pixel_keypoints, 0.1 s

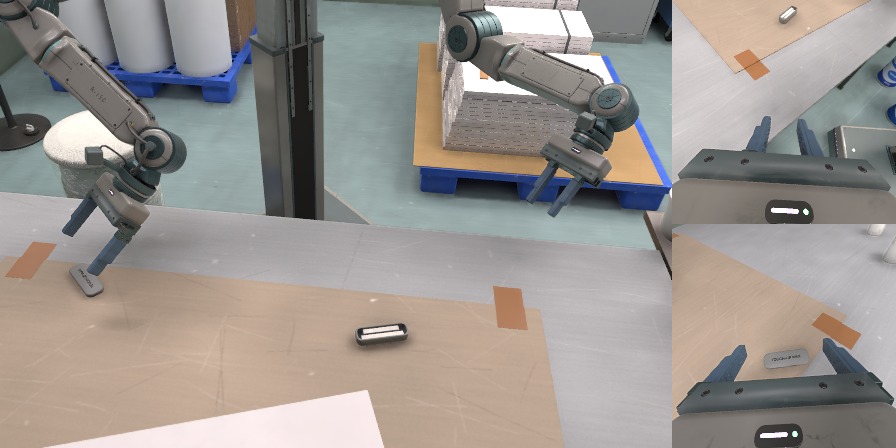R -423 39 994, -63 77 3, -61 -52 60, 110. L 380 -38 1087, -56 82 13, -62 -52 59, 37. Camera 754, 1 -76 -65

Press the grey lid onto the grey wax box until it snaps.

R287455513257569511228507507 L745387500
